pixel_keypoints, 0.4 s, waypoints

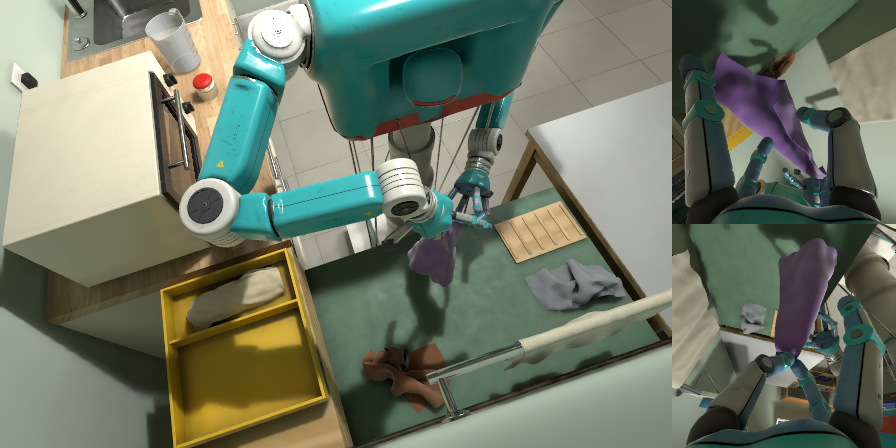R 212 7 773, 55 28 79, 15 -96 24, 0, tips 0 7 120, 75 0 121, 0 20 120, -75 0 121. L 306 -8 970, -32 93 -18, 95 32 -3, 40, tips 0 27 123, 92 0 112, 0 -26 123, -90 0 114. Base. Camera 1773, -14 -46 -88

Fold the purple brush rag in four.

R585474500t500513490i501500500m500480490r499500500 L627437508631509503605497499t500500500i504500496m500500500r497500497 B500500500
